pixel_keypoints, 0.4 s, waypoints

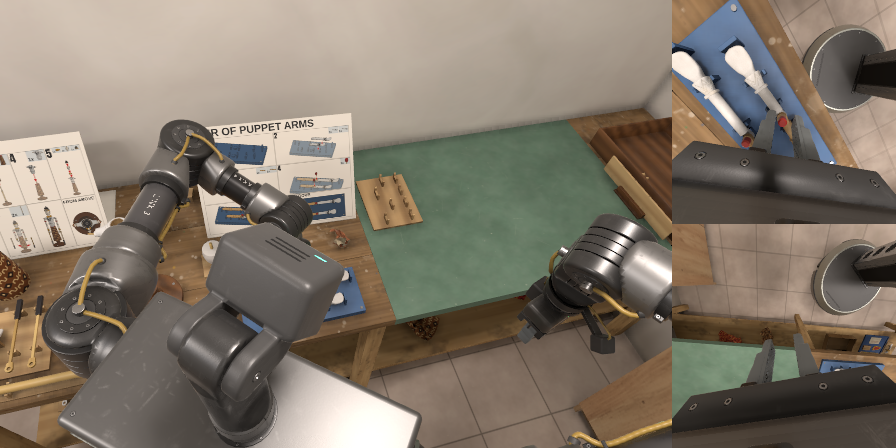R 345 187 802, -5 60 80, -84 41 -36, 28. L -82 191 1091, 7 66 75, -51 67 -53, 24. Base. Camera 1047, 5 -60 -80

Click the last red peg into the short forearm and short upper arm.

R725609500 L459573500 B500500500
